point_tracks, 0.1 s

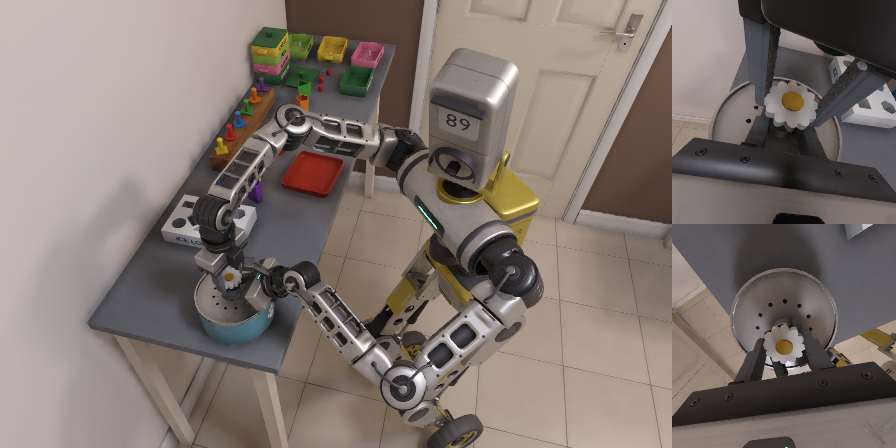R -239 121 1129, 0 68 73, 49 -64 59, 49. L -237 147 1155, -80 17 57, 32 -70 64, 35. Base. Camera 1044, 0 -68 -73
0: (219.1, 241.8, 1.041)
1: (218.5, 287.9, 1.108)
2: (237.5, 266.3, 1.149)
10: (269.5, 282.0, 1.086)
11: (236.8, 277.9, 1.173)
12: (225.9, 296.7, 1.138)
base: (0.000, 0.000, 0.000)

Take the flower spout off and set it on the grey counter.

0: (218.5, 237.4, 1.031)
1: (219.3, 282.6, 1.101)
2: (235.8, 264.1, 1.136)
10: (269.7, 283.3, 1.090)
11: (236.1, 280.9, 1.174)
12: (227.3, 296.2, 1.144)
